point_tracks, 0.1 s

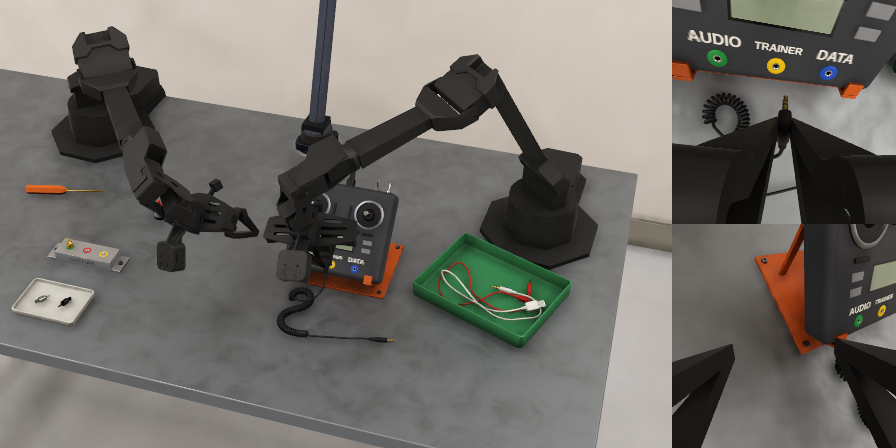R -164 12 1764, 65 35 68, 69 11 -72, 60. L -19 66 1700, 22 59 77, 95 4 -30, 7. Camera 1233, -2 -77 -64
0: (188.6, 205.4, 1.683)
1: (226.2, 227.6, 1.792)
2: (255.0, 232.9, 1.735)
10: (306.3, 219.7, 1.607)
11: (331.3, 263.0, 1.696)
12: (316.0, 262.1, 1.704)

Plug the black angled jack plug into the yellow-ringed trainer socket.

10: (307.7, 220.2, 1.615)
11: (331.3, 263.3, 1.704)
12: (318.8, 262.7, 1.711)
